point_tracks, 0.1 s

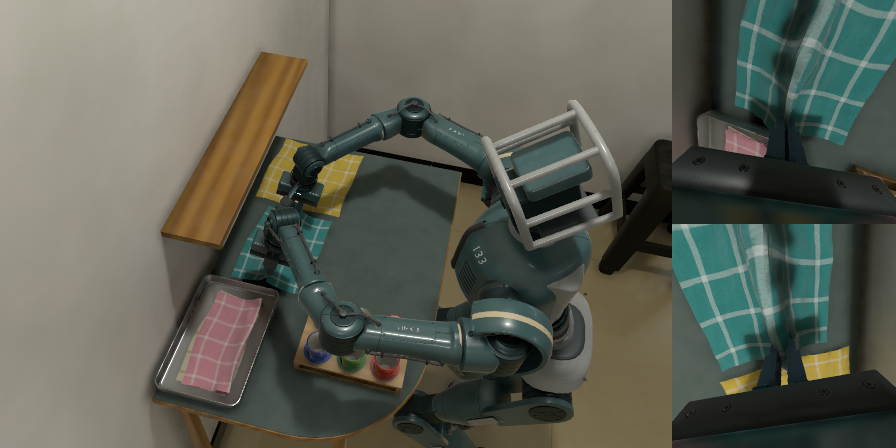R -114 -36 1629, -23 56 80, -94 -33 -4, 9. L -166 112 1507, -24 56 79, 94 33 5, 2. Base. Camera 2064, 2 -62 -78
0: (301.0, 182.4, 1.534)
1: (297.8, 211.4, 1.630)
2: (287.7, 207.8, 1.629)
10: (276.4, 242.2, 1.412)
11: (272.6, 269.4, 1.508)
12: (264.3, 266.5, 1.507)
base: (0.000, 0.000, 0.000)

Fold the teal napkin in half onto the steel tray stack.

0: (305.8, 179.4, 1.521)
1: (297.5, 207.3, 1.617)
2: (289.1, 203.8, 1.615)
10: (281.2, 239.5, 1.398)
11: (272.6, 265.4, 1.494)
12: (265.1, 262.4, 1.491)
